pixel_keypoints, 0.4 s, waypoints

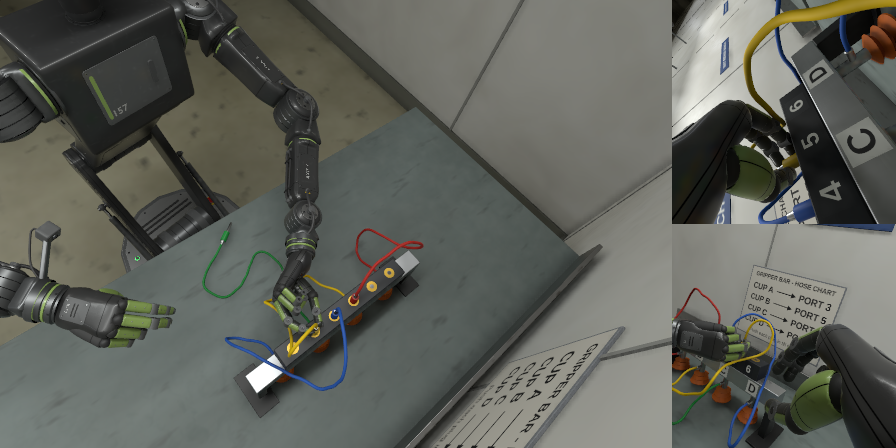R -296 149 659, 60 28 75, 76 10 -65, 26, tips 15 26 125, 24 67 125, 7 67 125, -10 40 66, -21 39 59. L -43 189 734, 58 75 -33, 80 -44 40, 6, tips 12 -37 124, 25 -60 126, 3 -57 126, -10 -43 56, -22 -42 51. Base. Camera 919, 12 -47 -87

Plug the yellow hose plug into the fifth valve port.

R247616500319626498329635503t500500500m500501500r500500500l500500500 L443573504485638507468656500t504511500i499493500m504490499r500502506l500502506 B500500500
